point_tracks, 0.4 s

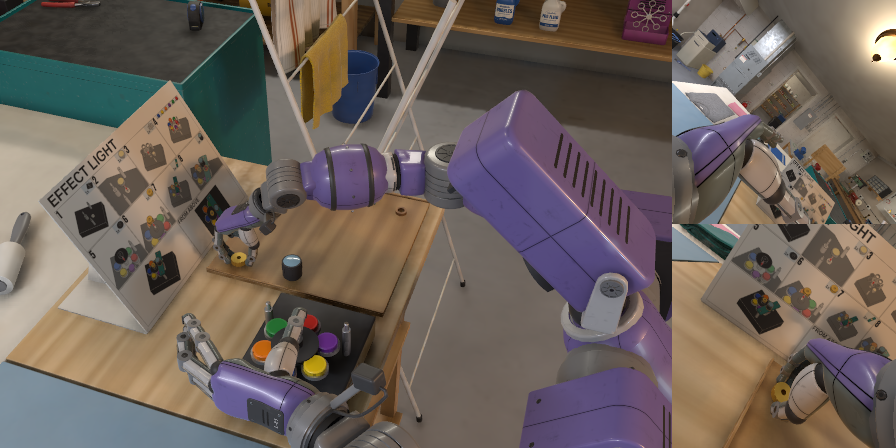R -190 66 1423, 1 76 65, -94 -21 26, 27, tips 15 26 124, 23 67 126, 6 68 125, -10 40 66. L -98 105 782, -15 -57 81, 99 -8 14, 96, tips 15 12 123, 21 -106 124, 4 -106 125, -13 -107 122. Base. Camera 986, -1 -77 -64
0: (231.7, 209.0, 1.346)
1: (248.7, 259.4, 1.417)
2: (227.1, 254.0, 1.429)
3: (0.015, 0.026, 0.124)
4: (0.023, 0.067, 0.126)
5: (0.006, 0.068, 0.125)
6: (-0.010, 0.040, 0.066)
10: (250.8, 407.4, 0.685)
11: (297.7, 316.0, 0.790)
12: (189.0, 326.1, 0.774)
13: (0.015, 0.012, 0.123)
14: (0.021, -0.106, 0.124)
15: (0.004, -0.106, 0.125)
16: (-0.013, -0.107, 0.122)
base: (0.000, 0.000, 0.000)

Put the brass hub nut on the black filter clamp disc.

0: (231.7, 209.0, 1.346)
1: (244.2, 258.2, 1.420)
2: (231.3, 255.1, 1.427)
3: (0.016, 0.045, 0.119)
4: (0.022, 0.057, 0.124)
5: (0.006, 0.059, 0.122)
6: (-0.010, 0.040, 0.061)
10: (250.8, 407.4, 0.686)
11: (297.7, 316.0, 0.790)
12: (189.1, 326.1, 0.775)
